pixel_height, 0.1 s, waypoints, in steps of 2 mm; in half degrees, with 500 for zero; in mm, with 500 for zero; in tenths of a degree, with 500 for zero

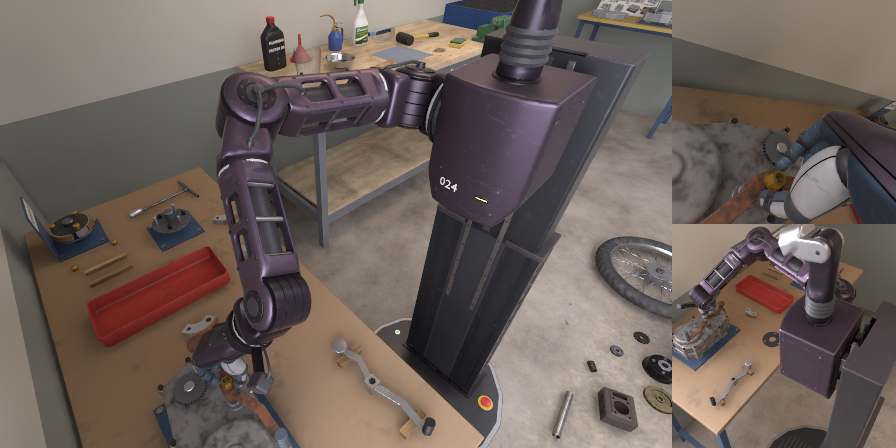R -168 521 239, 1 100 -5, -100 2 10, 12, tips 14 22 104, 12 57 105, 5 37 58, -8 34 52, -18 33 47. Base. Camera 1490, -1 66 75, 100 1 0

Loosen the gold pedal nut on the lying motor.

R225379485501587501490t499505500i501492500m500500504r500499503l500500503 B501500500
